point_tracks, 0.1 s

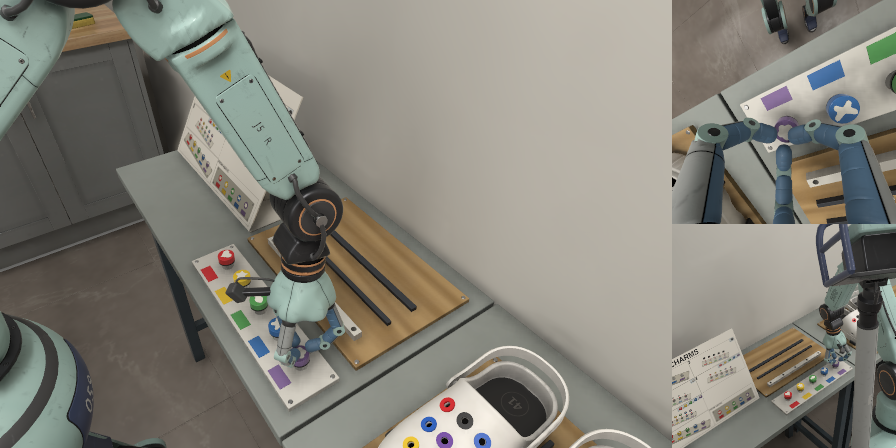R -55 190 725, -7 86 51, 37 -45 81, 15, tips 0 -17 132, 11 7 133, -14 8 133. Base. Camera 640, -2 -78 -63
0: (301.2, 286.2, 0.664)
1: (293.5, 357.0, 0.711)
2: (303.5, 341.7, 0.739)
3: (0.000, -0.017, 0.132)
4: (0.011, 0.007, 0.133)
5: (-0.014, 0.008, 0.133)
base: (0.000, 0.000, 0.000)

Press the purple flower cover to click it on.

0: (301.6, 286.1, 0.667)
1: (293.1, 355.8, 0.714)
2: (302.3, 345.4, 0.735)
3: (0.000, -0.013, 0.132)
4: (0.006, 0.004, 0.133)
5: (-0.010, 0.006, 0.133)
